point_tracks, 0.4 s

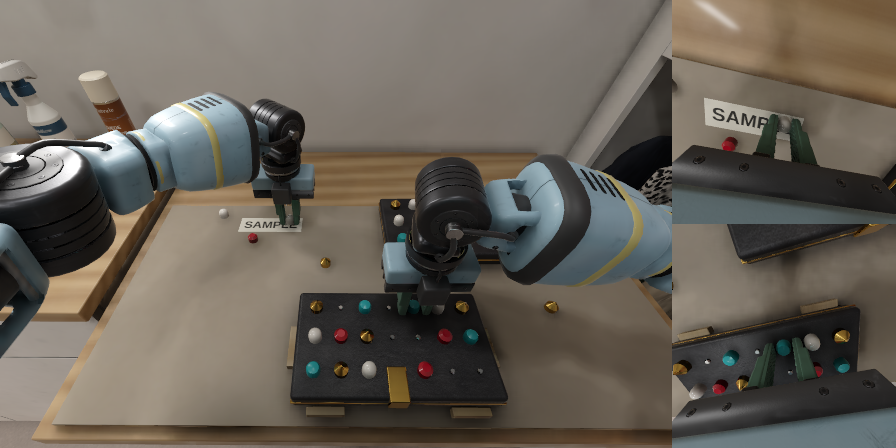R 118 123 464, 1 70 72, 100 -1 0, 25. L -97 -13 643, 0 69 72, 100 1 -1, 18. Base. Head 0 46. Camera 476, 0 -70 -72
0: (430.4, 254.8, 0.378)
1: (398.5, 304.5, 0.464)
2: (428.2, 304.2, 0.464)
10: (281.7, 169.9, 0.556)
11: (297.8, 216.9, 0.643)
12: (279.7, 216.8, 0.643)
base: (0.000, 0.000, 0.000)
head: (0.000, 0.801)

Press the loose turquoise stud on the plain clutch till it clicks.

0: (433.1, 245.3, 0.368)
1: (400.0, 297.9, 0.454)
2: (430.4, 297.6, 0.454)
10: (280.9, 152.1, 0.518)
11: (293.5, 204.6, 0.604)
12: (283.4, 204.5, 0.604)
